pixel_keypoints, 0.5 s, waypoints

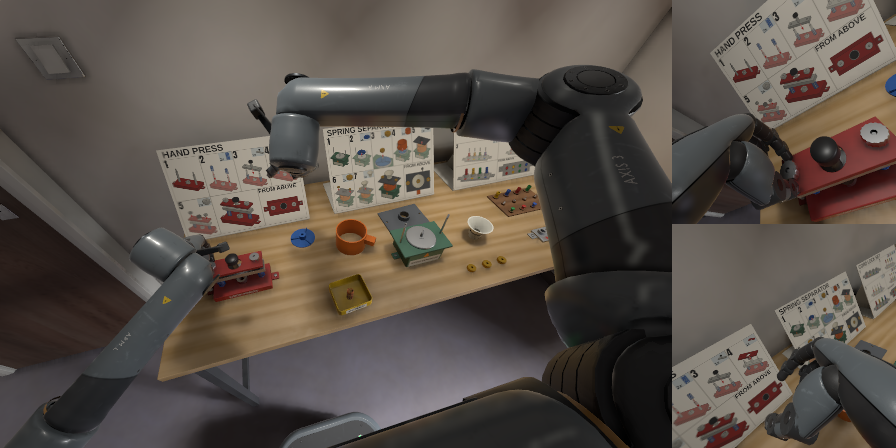R -128 -130 585, -63 25 74, 61 -44 66, 27, tips 17 17 123, 26 76 125, 6 44 75, -13 40 66. L -327 108 632, 1 68 74, 46 65 -60, 11, tips 17 -29 124, 25 -68 125, 6 -44 75, -13 -40 66. Base. Head -14 47. Camera 655, 0 -68 -73

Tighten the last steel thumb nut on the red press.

R473381500439420504452414496t500500500i500500500m500500500r500500500 L352516503372566506374556498t503470487i497531487m500500494r500500495 B500500500 E501500
